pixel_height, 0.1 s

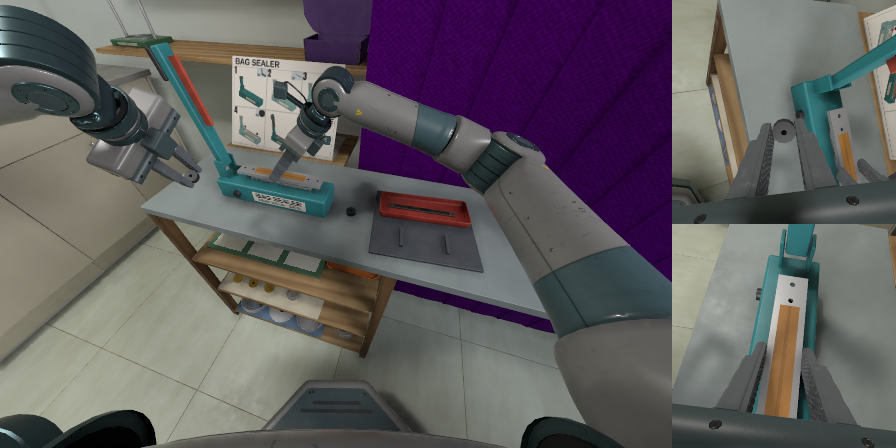R -153 348 513, -58 80 18, 29 0 96, 41. L -309 278 397, -9 85 52, 32 -47 82, 26. Base. Camera 447, 0 74 68, 100 0 0

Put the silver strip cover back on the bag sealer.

R279172093500500500460 L188174169500500500474
